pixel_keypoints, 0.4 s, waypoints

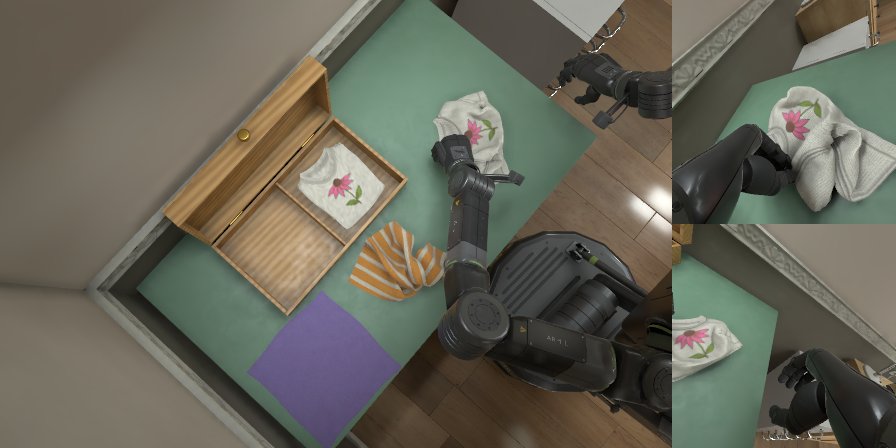R 515 -292 1253, -3 11 99, -56 -83 8, 33, tips 15 23 124, 21 71 125, 4 71 125, -12 72 121, -27 74 110. L 277 -151 1355, 0 13 99, 7 99 -13, 0, tips 15 -37 126, 21 -53 126, 3 -51 126, -12 -47 122, -28 -49 109. Base. Camera 2115, 0 -15 -99

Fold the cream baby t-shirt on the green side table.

R760268500742316499725282500t500500500i500501500m500500500r500500500l500500500 L625377470614406472613394472t505459479i497524489m502512494r500500500l500499500 B500500500
